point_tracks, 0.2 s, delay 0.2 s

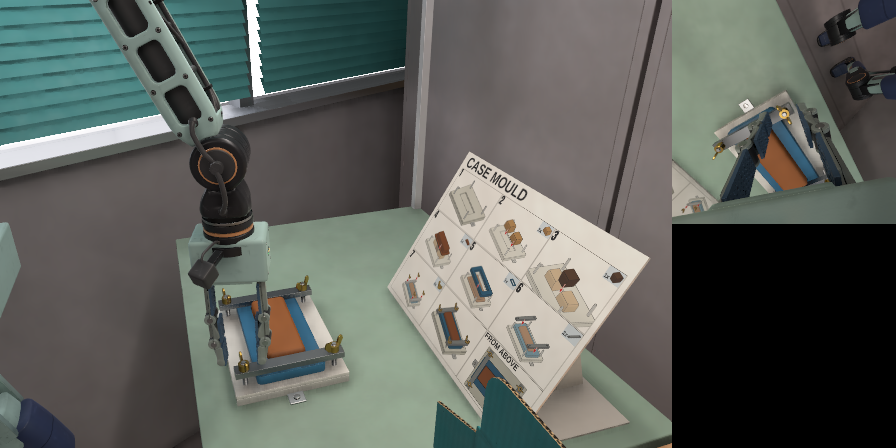R -133 174 770, 1 91 42, -100 3 -4, 42. Base. Camera 568, -1 -91 -42
0: (232.7, 272.7, 0.719)
1: (262.7, 345.7, 0.771)
2: (218.2, 347.5, 0.769)
base: (0.000, 0.000, 0.000)

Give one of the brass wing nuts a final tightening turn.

0: (234.0, 283.6, 0.726)
1: (263.7, 355.2, 0.778)
2: (219.6, 357.0, 0.776)
